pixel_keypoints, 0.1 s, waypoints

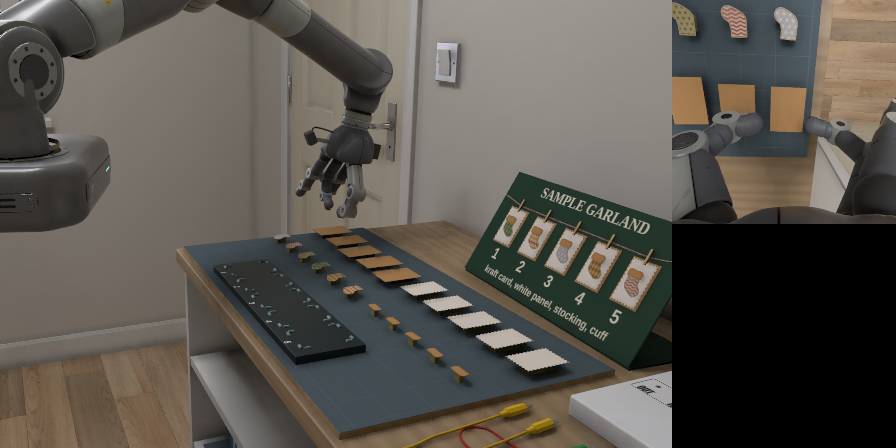R -3 -25 1467, -23 96 18, -40 -26 88, 48, tips 0 -37 158, 30 123 159, 0 34 160, -30 123 159. Base. Camera 427, 2 -96 -26

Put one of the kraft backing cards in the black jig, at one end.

R511404506504496504490483508t500500500i500502498m500500500r500502498 B500500500
